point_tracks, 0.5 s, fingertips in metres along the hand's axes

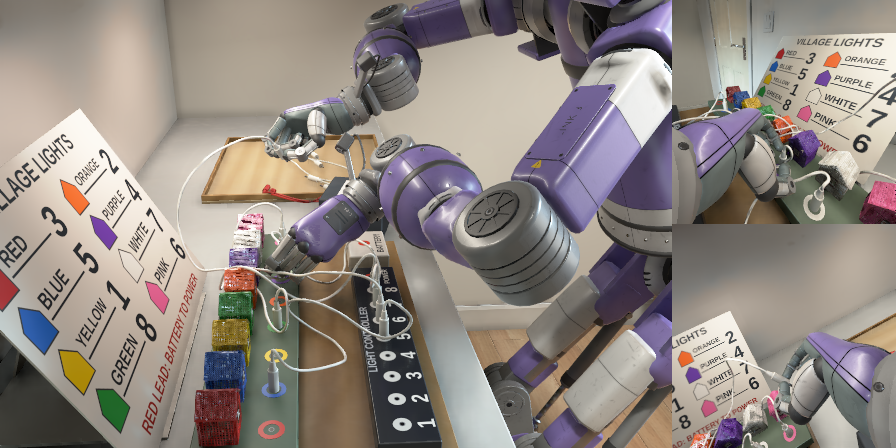R -87 -97 977, -43 81 -40, -84 -20 50, 0, tips 18 36 106, 19 55 107, 7 45 62, -11 43 55. L -82 61 874, -62 62 47, 39 -27 88, 11, tips 16 -29 106, 18 -65 107, 6 -44 74, -10 -40 66. Base. Camera 465, -1 -92 -40
0: (313.1, 102.7, 1.024)
1: (283.4, 161.0, 0.971)
2: (273.0, 159.0, 0.982)
3 thumb: (0.018, 0.036, 0.106)
4 index: (0.019, 0.055, 0.107)
5 middle: (0.007, 0.045, 0.062)
6 ring: (-0.011, 0.043, 0.055)
10: (329.2, 212.1, 0.817)
11: (280.4, 263.5, 0.887)
12: (269.8, 270.9, 0.860)
13 thumb: (0.016, -0.029, 0.106)
14 index: (0.018, -0.065, 0.107)
15 middle: (0.006, -0.044, 0.074)
16 ring: (-0.010, -0.040, 0.066)
base: (0.000, 0.000, 0.000)

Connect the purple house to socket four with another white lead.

0: (313.1, 103.0, 1.024)
1: (283.4, 161.3, 0.972)
2: (273.1, 159.3, 0.982)
3 thumb: (0.019, 0.053, 0.098)
4 index: (0.024, 0.035, 0.090)
10: (329.1, 212.3, 0.817)
11: (279.1, 264.3, 0.884)
12: (270.9, 270.1, 0.863)
13 thumb: (0.017, -0.033, 0.107)
14 index: (0.018, -0.060, 0.108)
